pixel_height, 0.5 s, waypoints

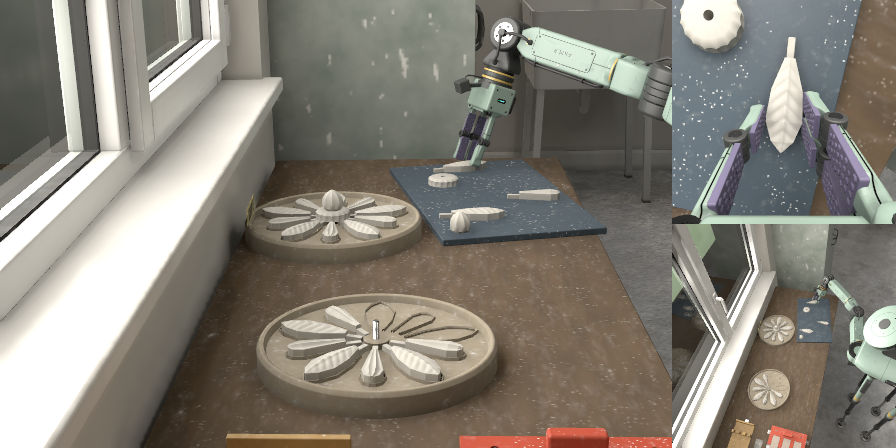R 256 541 2058, -33 94 -13, -35 0 94, 35. Base. Camera 582, -1 31 95, 100 3 0

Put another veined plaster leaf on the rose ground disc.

R469140074511497499490 B500500500
